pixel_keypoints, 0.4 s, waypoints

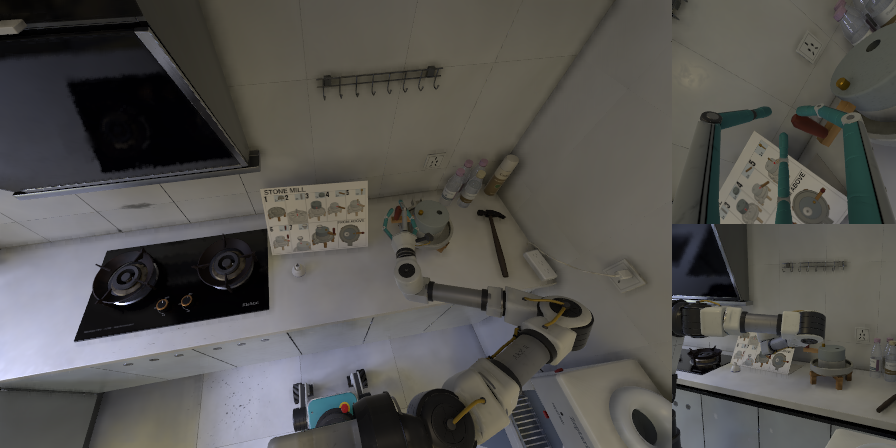R 233 -57 971, 7 -73 68, 4 68 73, 44, tips 0 -28 199, 25 14 200, -25 14 199. Base. Camera 1026, 0 -57 -82

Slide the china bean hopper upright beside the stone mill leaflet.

R553504447547471494548499475t500494500i505504500m496503500 B500500500
